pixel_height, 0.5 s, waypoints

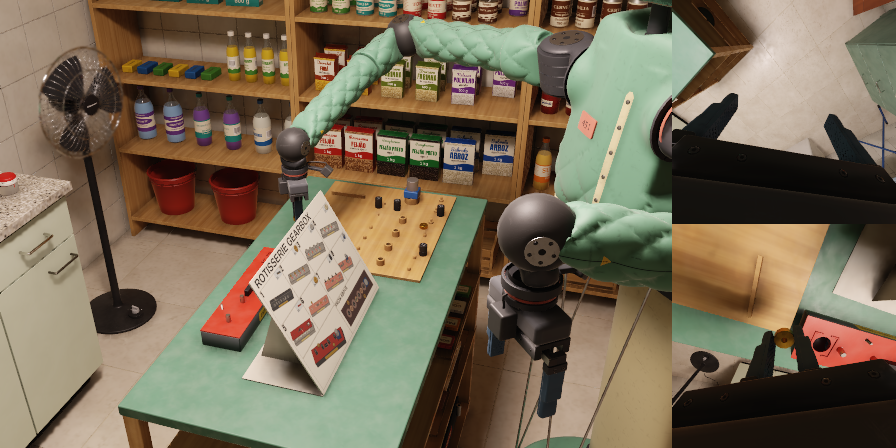R -127 1003 1775, 1 100 0, 20 0 -98, 24. L 214 649 731, 0 100 0, 33 0 -94, 110. Base. Camera 1135, -1 50 86, 100 3 0

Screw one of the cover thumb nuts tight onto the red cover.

R249248133500471501476 L520375486 B500500500
